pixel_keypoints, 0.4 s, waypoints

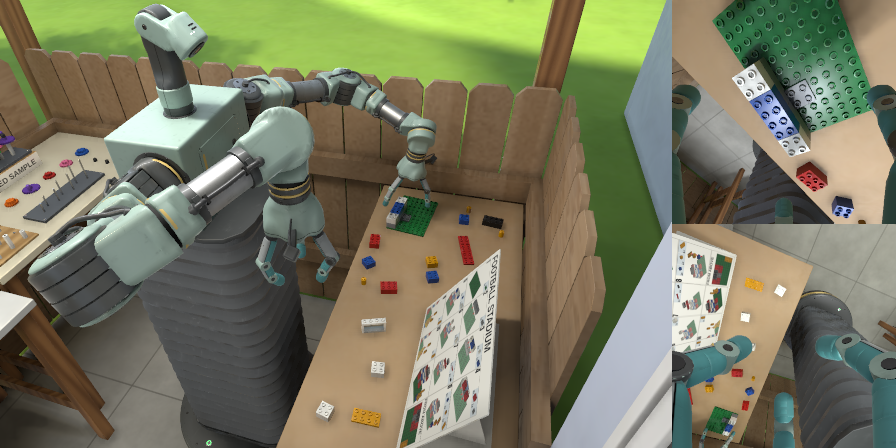R -58 71 755, 4 77 64, -89 -26 37, 60, tips 0 -38 146, 33 19 147, -33 19 146. L 226 -96 1522, -11 71 69, 90 37 -24, 142, tips 0 80 147, 70 -40 147, -69 -40 147. Base. Camera 1014, -5 -77 -64

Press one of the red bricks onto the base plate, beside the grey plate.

R456477500486575499442552501t500501500i501499500m500500500 L573416497585470499546449495t500486499i486508499m513508499 B500500500
